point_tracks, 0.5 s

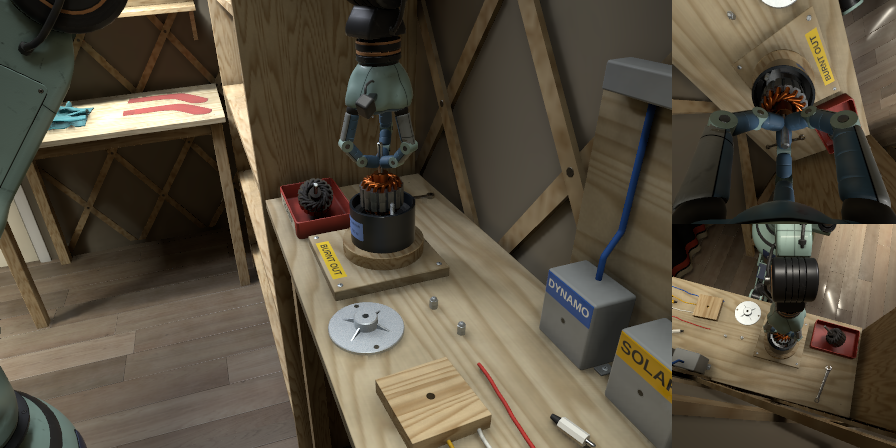R 66 -86 732, 6 87 49, -71 -31 64, 2, tips 0 -9 132, 8 5 132, -8 5 133. Base. Camera 442, -6 -87 -48
0: (378.1, 82.6, 0.674)
1: (385.7, 166.5, 0.725)
2: (374.1, 163.0, 0.740)
3: (0.000, -0.009, 0.132)
4: (0.008, 0.005, 0.132)
5: (-0.008, 0.005, 0.133)
base: (0.000, 0.000, 0.000)

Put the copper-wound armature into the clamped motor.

0: (377.8, 89.4, 0.679)
1: (386.2, 172.5, 0.729)
2: (373.2, 168.4, 0.745)
3: (0.000, 0.005, 0.120)
4: (-0.013, -0.004, 0.113)
5: (0.013, -0.007, 0.113)
